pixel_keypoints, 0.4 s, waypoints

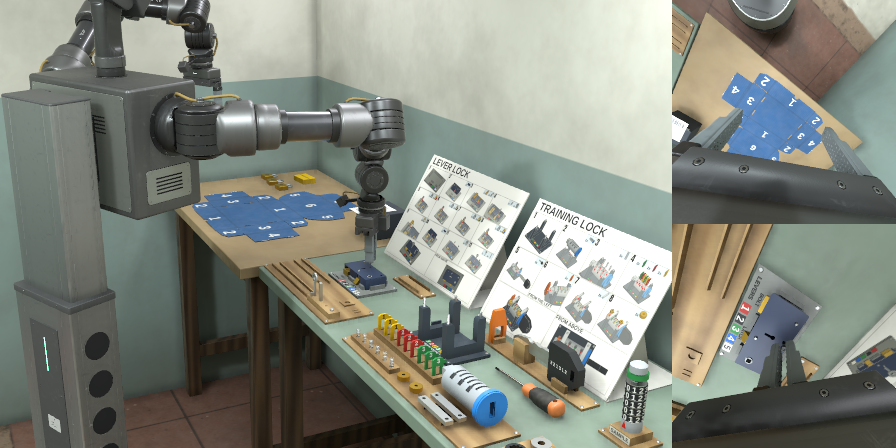R 87 82 2130, 0 95 32, 35 -30 89, 8. L -379 -327 2430, 0 95 31, -77 -20 61, 110. Base. Camera 1609, 0 -95 -31

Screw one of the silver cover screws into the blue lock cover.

R534481500532551502534547499 L365266500 B500500500
